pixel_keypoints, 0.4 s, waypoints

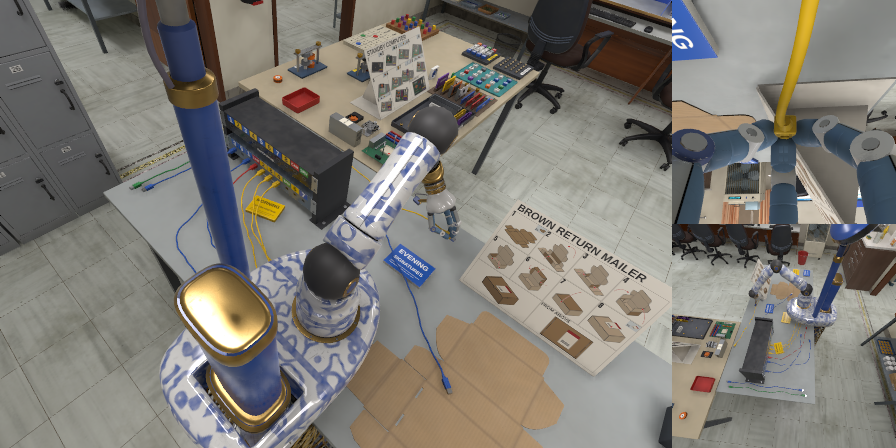R 354 29 1102, 38 86 32, 91 -40 0, 5, tips 0 -13 145, 12 8 145, -4 2 145. Base. Camera 944, 8 -64 -77

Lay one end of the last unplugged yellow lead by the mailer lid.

R605523404614581404619579403t501514493i486485489m513491490 B500500500
